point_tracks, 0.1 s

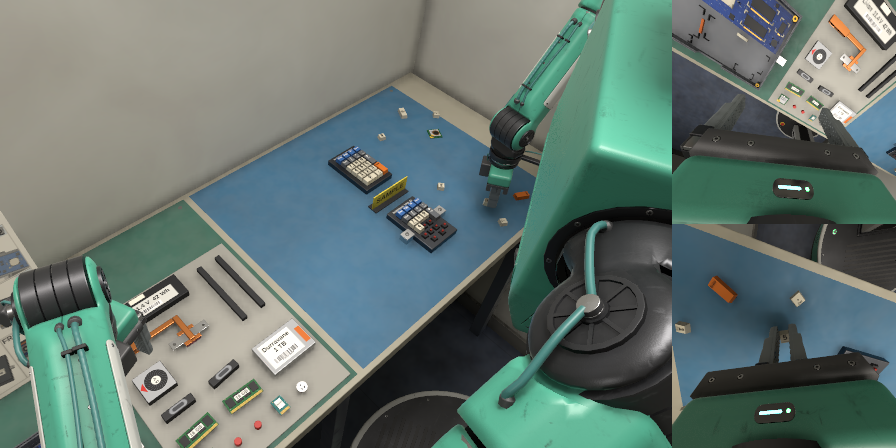R 371 -58 1265, 3 67 74, -33 71 -63, 15. L -289 210 703, -5 65 76, 39 -69 62, 110. Base. Camera 943, 6 -65 -76
0: (502.7, 159.7, 1.175)
1: (493.3, 193.3, 1.275)
2: (491.2, 203.2, 1.254)
10: (87.8, 338.3, 0.612)
11: (144.8, 342.1, 0.743)
12: (81.1, 428.6, 0.663)
base: (0.000, 0.000, 0.000)

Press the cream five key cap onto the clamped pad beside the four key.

0: (502.2, 150.4, 1.156)
1: (493.0, 188.8, 1.248)
2: (489.5, 193.7, 1.237)
10: (87.6, 338.5, 0.612)
11: (144.7, 342.2, 0.743)
12: (81.0, 428.8, 0.663)
